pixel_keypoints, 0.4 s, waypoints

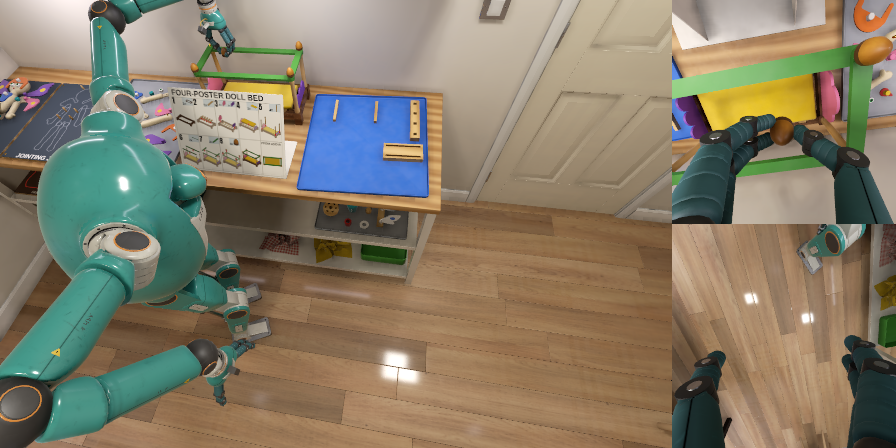R -264 389 904, 6 50 87, 33 -83 45, 126, tips 0 -75 146, 12 74 147, -12 74 147. L -419 -648 1282, 6 51 86, -93 -28 23, 17, tips 0 17 145, 12 -17 146, -12 -17 147. Base. Camera 1024, -5 -51 -86

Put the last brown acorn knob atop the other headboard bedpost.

R384708500i500500500m500500500 L366180522375229517381228523t500485494i500510496m500512496 B500500500
